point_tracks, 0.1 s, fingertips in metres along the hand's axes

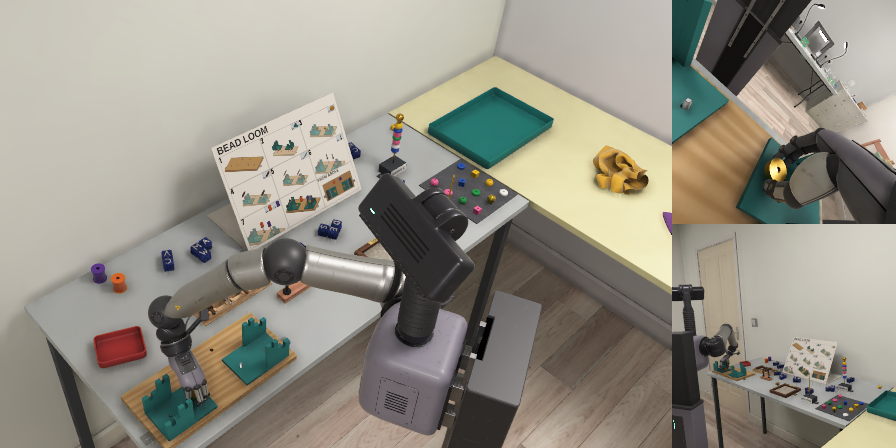R -300 364 1594, -7 73 68, 54 60 -59, 21, tips 12 22 104, 20 56 105, 6 56 105, -8 34 54. Base. Camera 2210, 7 -73 -68
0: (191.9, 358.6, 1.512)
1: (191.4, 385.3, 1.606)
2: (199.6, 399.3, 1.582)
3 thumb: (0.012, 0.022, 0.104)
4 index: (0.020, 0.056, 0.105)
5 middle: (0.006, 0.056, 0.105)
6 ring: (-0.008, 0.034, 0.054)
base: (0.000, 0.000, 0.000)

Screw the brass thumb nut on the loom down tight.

0: (192.0, 358.3, 1.511)
1: (196.6, 387.1, 1.602)
2: (194.7, 397.1, 1.584)
3 thumb: (0.014, 0.034, 0.102)
4 index: (0.019, 0.050, 0.104)
5 middle: (0.006, 0.051, 0.103)
6 ring: (-0.008, 0.034, 0.052)
